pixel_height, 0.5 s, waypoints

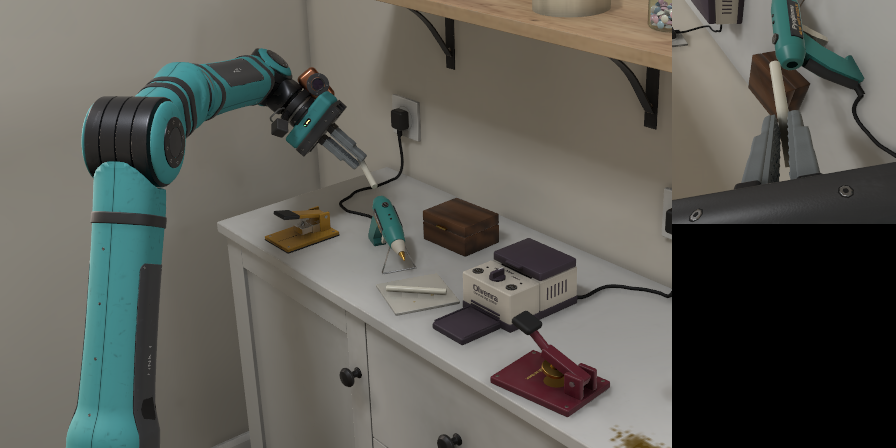R -11 714 1886, 71 64 -30, -64 76 10, 9. Camera 869, -3 41 91, 100 7 0

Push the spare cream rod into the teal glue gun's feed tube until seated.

R359158152505508500491
